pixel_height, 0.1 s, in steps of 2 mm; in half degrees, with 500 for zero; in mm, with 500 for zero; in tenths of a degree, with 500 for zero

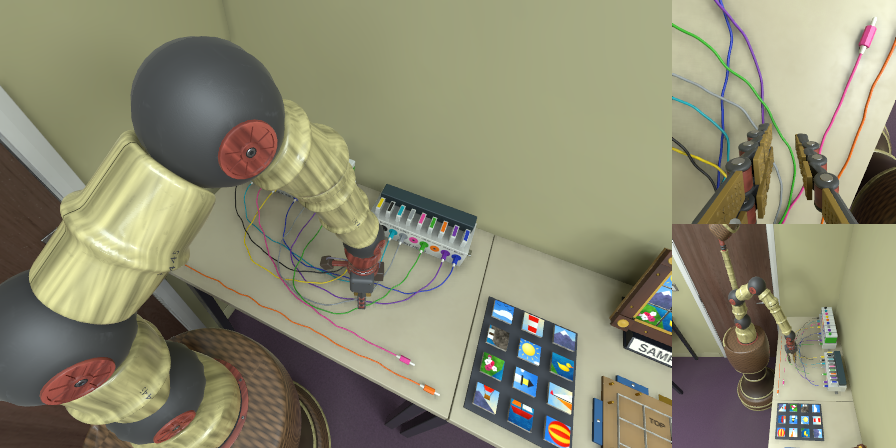R 87 792 354, 8 100 0, -10 0 -100, 24. Base. Camera 1708, 2 80 60, 100 -2 0

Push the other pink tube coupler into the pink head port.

R375312457499514499500 B500500500
